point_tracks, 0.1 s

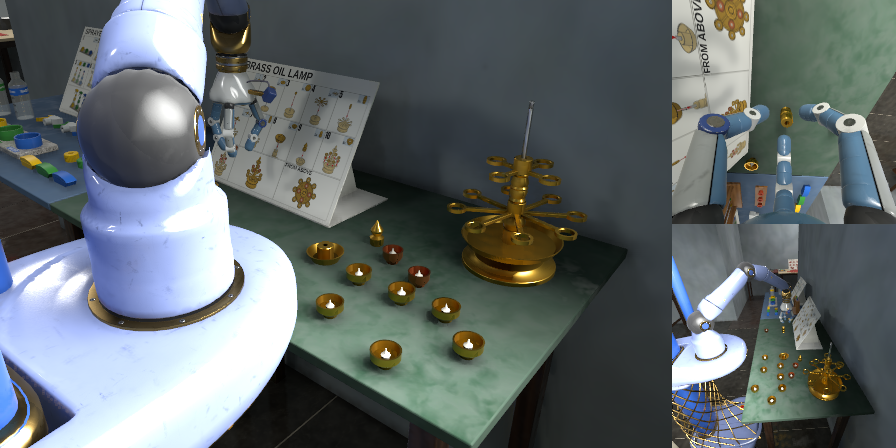R -203 -158 1124, -4 91 42, -88 17 -44, 40, tips 0 -28 147, 25 14 147, -24 14 147. Base. Camera 500, 0 -90 -44
0: (231.8, 84.6, 1.073)
1: (248.4, 143.1, 1.137)
2: (219.6, 146.3, 1.111)
3: (0.000, -0.028, 0.147)
4: (0.025, 0.014, 0.147)
5: (-0.024, 0.014, 0.147)
base: (0.000, 0.000, 0.000)

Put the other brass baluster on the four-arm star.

0: (209.6, 94.9, 1.097)
1: (228.5, 150.2, 1.166)
2: (201.7, 155.8, 1.134)
3: (0.000, -0.027, 0.147)
